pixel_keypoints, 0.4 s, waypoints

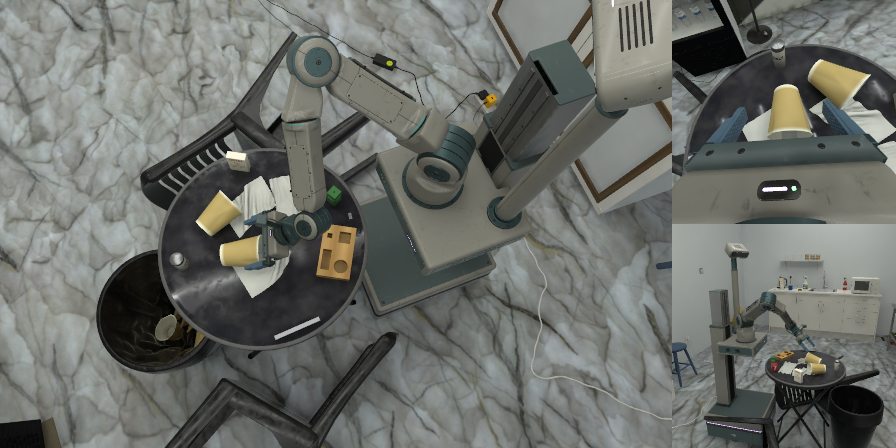R -222 53 1266, -75 25 60, -7 -95 31, 110. Base. Camera 2058, 1 -32 -95

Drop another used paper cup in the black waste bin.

R450511510419564510418493510 B500500500
